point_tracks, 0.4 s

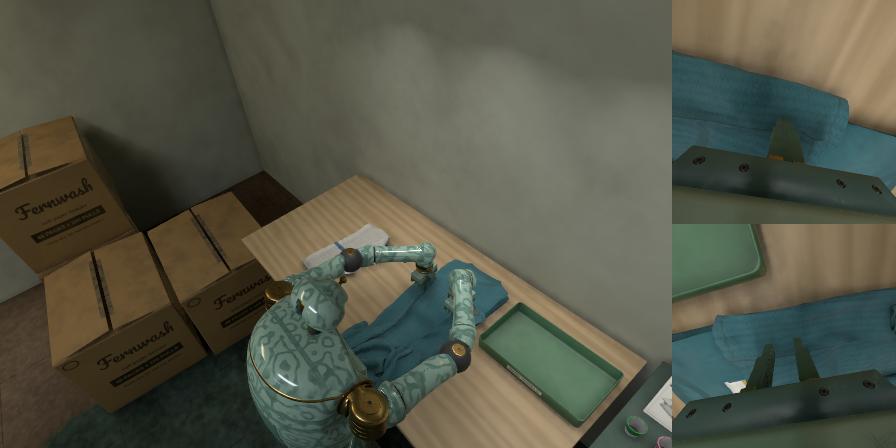R 459 346 1530, 14 73 67, -82 47 -34, 27. L 369 264 1705, 13 73 68, 75 -52 41, 0. Base. Camera 1428, -14 -73 -67
0: (459.3, 295.5, 1.450)
1: (461.6, 311.7, 1.538)
2: (452.7, 318.5, 1.522)
10: (423.3, 267.4, 1.624)
11: (424.5, 284.6, 1.709)
12: (421.4, 287.4, 1.701)
base: (0.000, 0.000, 0.000)

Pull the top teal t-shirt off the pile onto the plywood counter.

0: (460.5, 296.7, 1.459)
1: (463.0, 312.9, 1.547)
2: (453.6, 319.2, 1.532)
10: (423.4, 267.4, 1.624)
11: (424.5, 284.7, 1.709)
12: (421.4, 287.5, 1.701)
